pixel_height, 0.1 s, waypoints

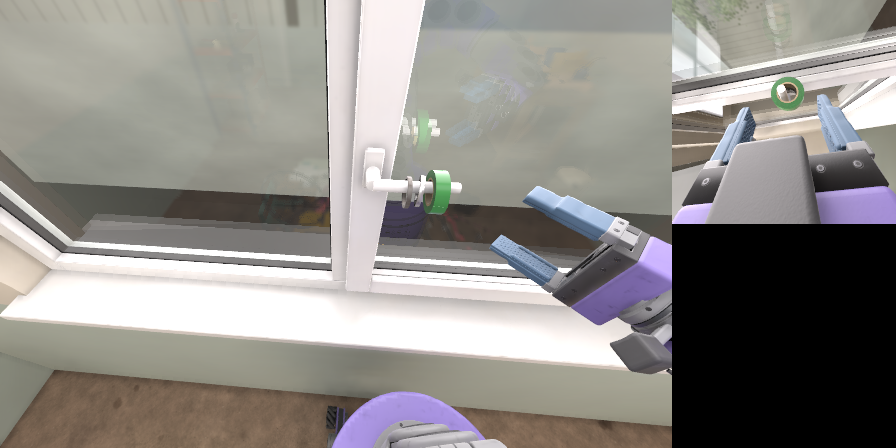R 230 246 219, -64 0 76, 0 100 0, 78. Base. Head 5 48. Camera 879, 0 74 67, 100 0 0

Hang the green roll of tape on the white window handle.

R534231633500499500500 B500501500 E501500
